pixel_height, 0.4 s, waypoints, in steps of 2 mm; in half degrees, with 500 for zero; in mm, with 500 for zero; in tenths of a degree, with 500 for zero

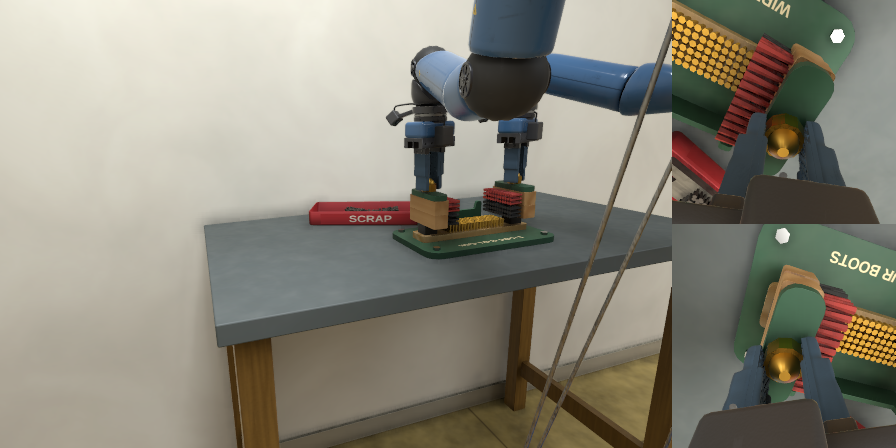R 387 133 905, 0 100 0, -69 0 -72, 27. L 185 133 836, 0 100 0, -81 0 -59, 27. Base. Camera 1083, -1 25 97, 100 3 0

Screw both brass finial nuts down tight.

R513175475500500500515 L428183475500500500510 B500500500
